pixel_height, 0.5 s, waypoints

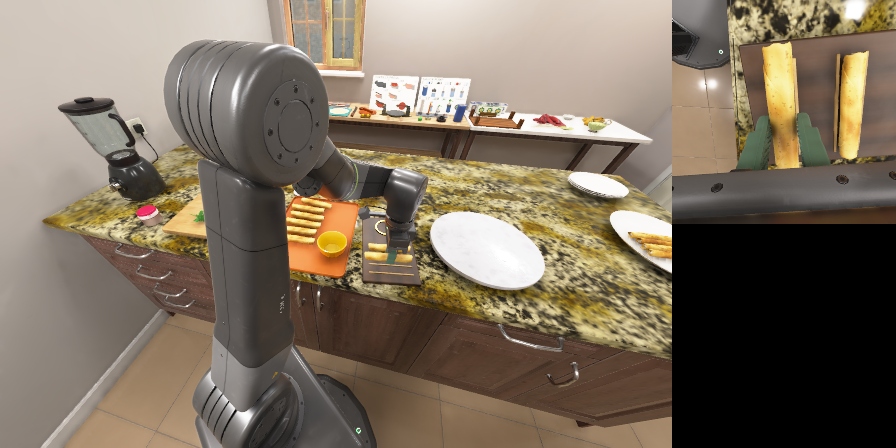R 153 492 412, -1 100 0, 9 0 100, 24. Base. Head -42 42. Camera 643, 0 67 74, 100 0 0

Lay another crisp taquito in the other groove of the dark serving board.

R394262120500500500499 B500500500
